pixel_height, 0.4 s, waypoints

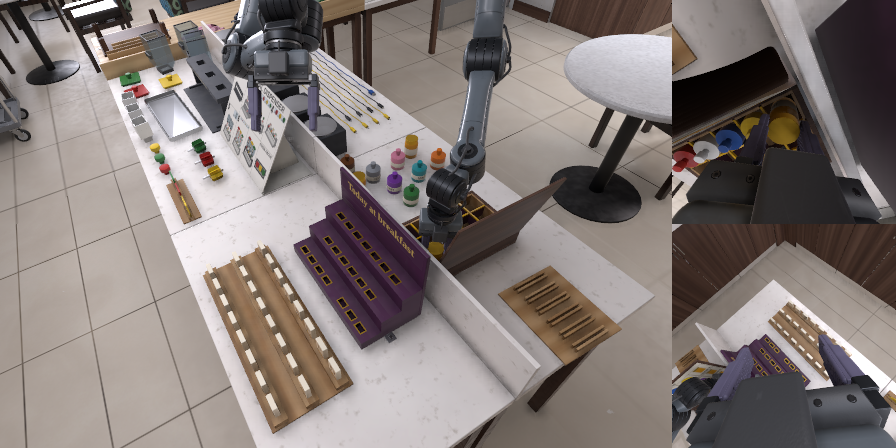R -120 415 634, -5 76 -64, -100 0 8, 94. L 201 821 658, 0 100 0, -99 0 15, 42. Base. Camera 922, -5 73 68, 100 6 0

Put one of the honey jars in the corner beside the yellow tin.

R283123508 L433252083500500500490
